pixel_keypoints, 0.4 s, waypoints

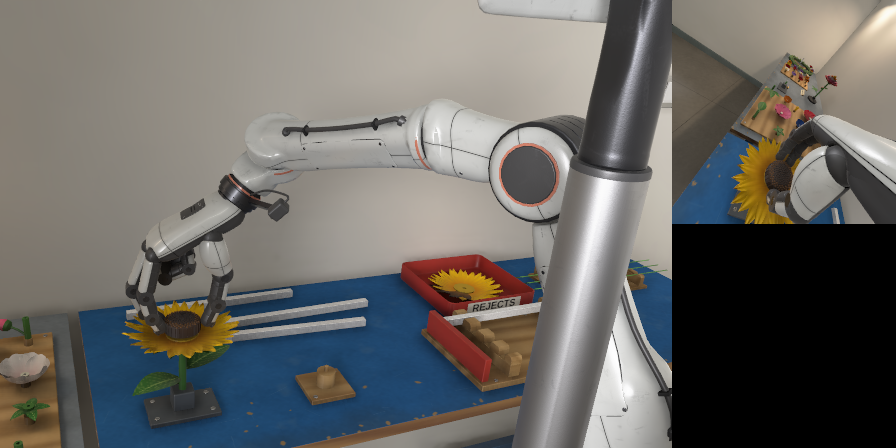R -229 139 990, -8 93 36, -96 2 -27, 50, tips 21 30 176, 34 101 178, 9 103 178, -14 60 80, -31 59 72. Base. Camera 659, 8 -93 -35

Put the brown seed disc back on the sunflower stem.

R348527501376634503318639499t500494500i500510500m500507500r500498508l500498506 B500500500
